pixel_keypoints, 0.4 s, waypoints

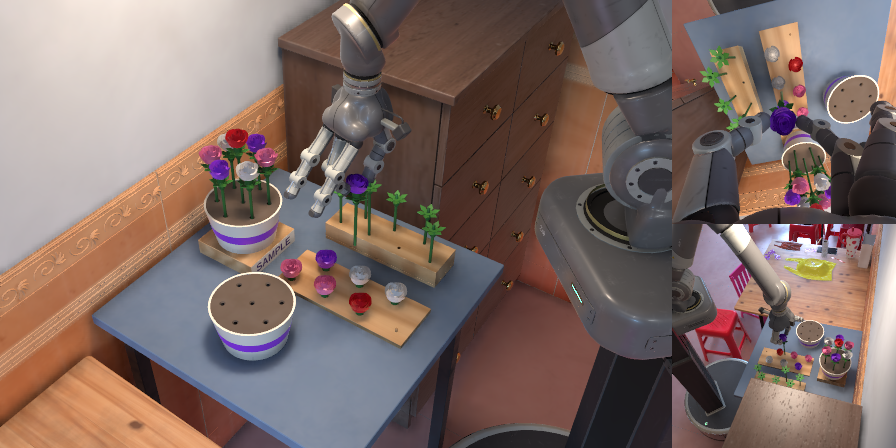R 35 -79 1289, -3 78 63, -76 39 -52, 32, tips 0 -29 176, 30 115 165, 0 26 177, -30 118 162. Base. Camera 1827, 0 -76 -65

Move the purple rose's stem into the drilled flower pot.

R467373454475456457457476455t500502500i500498501m500499500r500500501 B500500500
